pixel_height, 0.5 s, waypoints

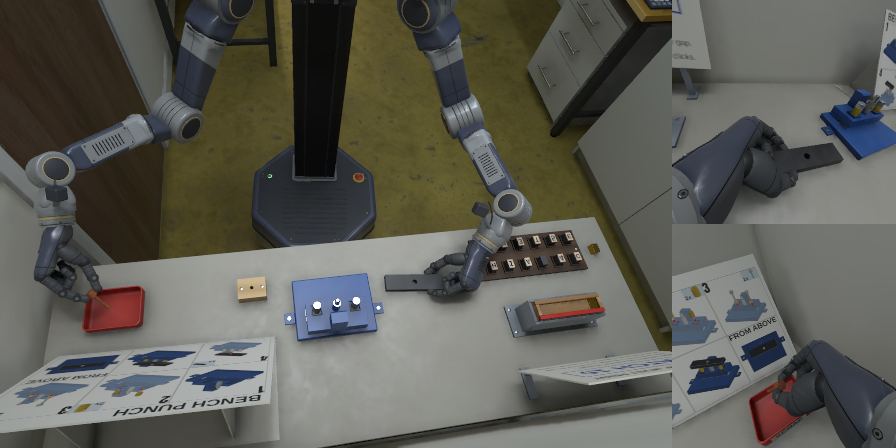R -413 809 265, 61 65 -46, -60 0 -80, 4, tips 15 32 124, 16 58 125, 7 46 63, -10 43 56, -22 42 51. L 282 886 334, -73 68 -4, -6 0 100, 17, tips 15 -24 124, 16 -68 125, 7 -44 71, -10 -40 63, -21 -39 57. Base. Camera 900, 7 88 47, 100 -7 0

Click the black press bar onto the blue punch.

R087291091500500500496t501511497i502490496m500500500r500500500l500500500 L434275052499497504486t502483496i502518495m500500495r500499495l500499496 B500500500
